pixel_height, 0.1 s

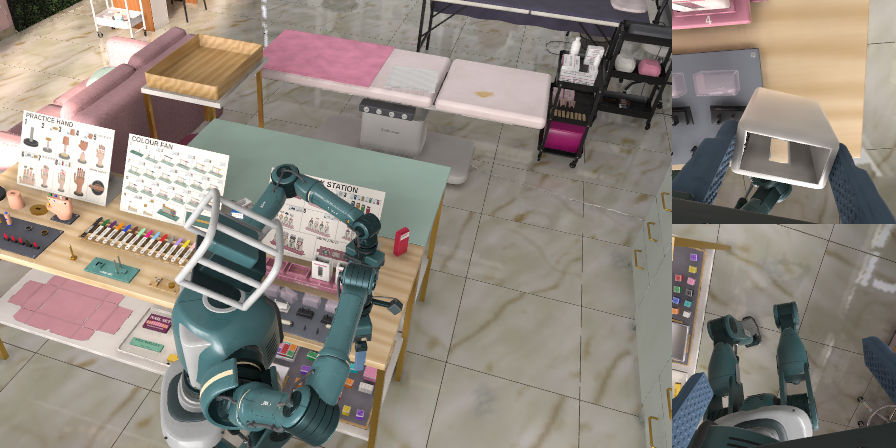R 78 1076 887, 0 100 0, 19 0 -98, 110. L 128 1276 1305, 1 100 1, 81 0 -59, 63. Base. Camera 1466, 2 63 77, 100 -4 0

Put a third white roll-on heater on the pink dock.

R352343390 L346272180499509501491 B500500500
